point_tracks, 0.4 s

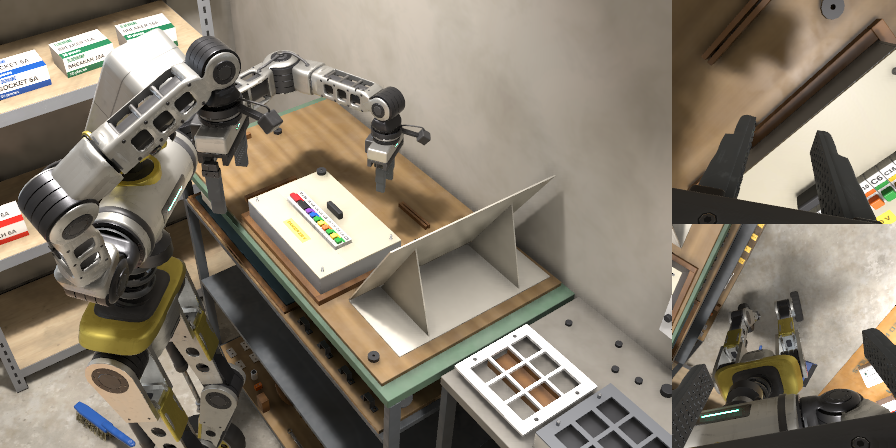R -165 -66 1226, 3 75 66, -19 65 -74, 110. L 114 -101 1824, 2 76 65, -40 60 -69, 42. Base. Camera 1281, -3 -75 -66
0: (220.0, 115.8, 1.147)
1: (241.2, 156.2, 1.273)
2: (216.9, 206.8, 1.178)
10: (385.1, 137.0, 1.746)
11: (379.0, 187.3, 1.803)
12: (388.5, 172.2, 1.846)
base: (0.000, 0.000, 0.000)

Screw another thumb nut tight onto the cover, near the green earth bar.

0: (220.0, 115.6, 1.147)
1: (241.1, 156.1, 1.273)
2: (216.9, 206.7, 1.178)
10: (406.0, 150.0, 1.719)
11: (409.7, 200.7, 1.775)
12: (399.4, 185.0, 1.820)
